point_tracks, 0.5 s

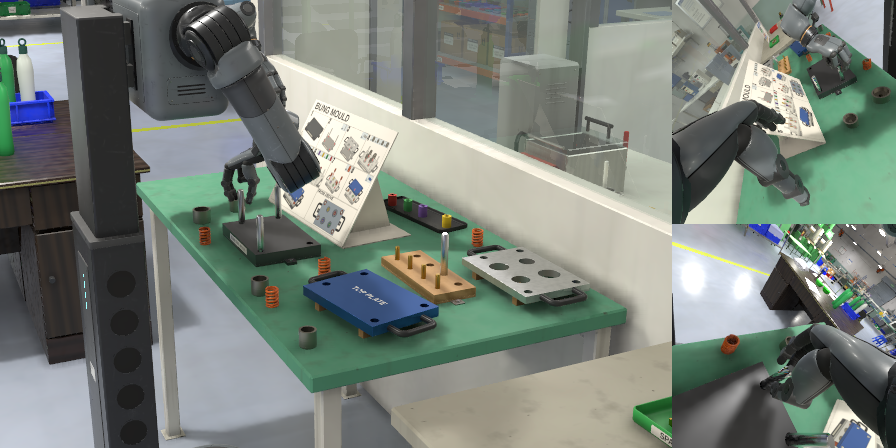R -231 -66 2404, -3 94 35, -85 -21 48, 30, tips 17 24 123, 26 70 124, 6 70 124, -13 40 61. L -208 -332 2694, 0 95 32, -64 -24 73, 96, tips 17 13 122, 29 -106 123, 6 -107 125, -18 -107 121. Base. Camera 828, -1 -94 -33
0: (239.7, 148.1, 2.361)
1: (248.2, 197.7, 2.391)
2: (231.7, 193.7, 2.416)
3: (0.017, 0.024, 0.123)
4: (0.026, 0.070, 0.124)
5: (0.006, 0.070, 0.124)
6: (-0.013, 0.040, 0.061)
10: (257.1, 56.9, 2.656)
11: (246.2, 97.9, 2.737)
12: (271.1, 104.4, 2.652)
13: (0.017, 0.013, 0.122)
14: (0.029, -0.106, 0.123)
15: (0.006, -0.107, 0.125)
16: (-0.018, -0.107, 0.121)
base: (0.000, 0.000, 0.000)

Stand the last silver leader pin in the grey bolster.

0: (239.5, 143.7, 2.357)
1: (249.3, 193.8, 2.385)
2: (230.3, 189.2, 2.413)
3: (0.017, 0.020, 0.124)
4: (0.026, 0.073, 0.124)
5: (0.006, 0.073, 0.124)
6: (-0.013, 0.040, 0.066)
10: (257.0, 56.8, 2.656)
11: (246.1, 97.8, 2.737)
12: (271.0, 104.3, 2.652)
